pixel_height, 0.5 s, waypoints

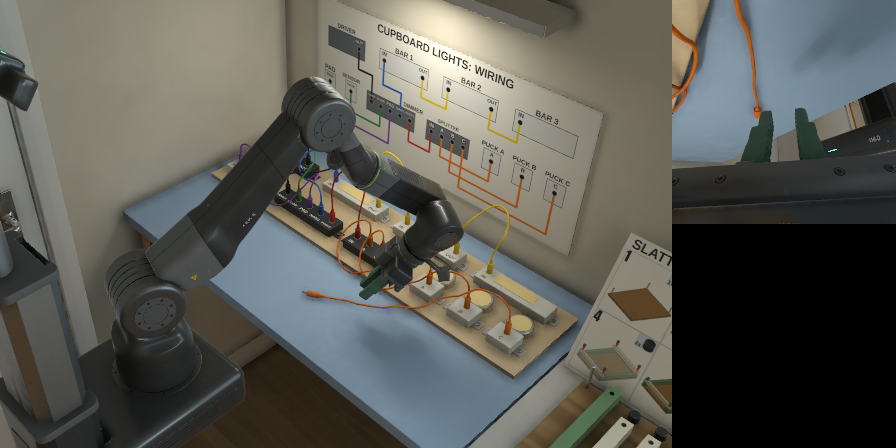R 80 1153 1261, -62 78 4, -7 -1 -100, 21. Camera 1233, 1 61 79, 100 -1 0

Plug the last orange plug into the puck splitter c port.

R324283044508527535500
